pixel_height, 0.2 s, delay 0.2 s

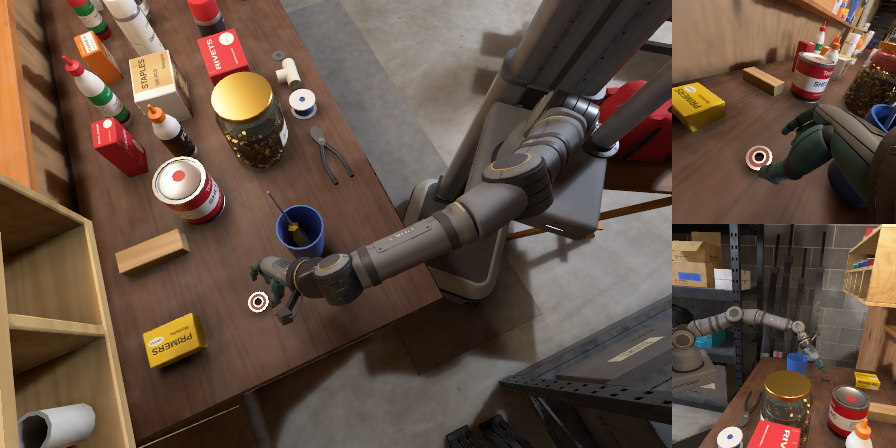R -168 681 127, -42 84 -34, -61 1 79, 35, tips 13 6 105, 13 72 106, 5 36 62. Camera 743, -4 93 36, 100 4 0

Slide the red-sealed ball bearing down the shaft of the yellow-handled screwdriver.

R259298019502499499501i500501500m500500501
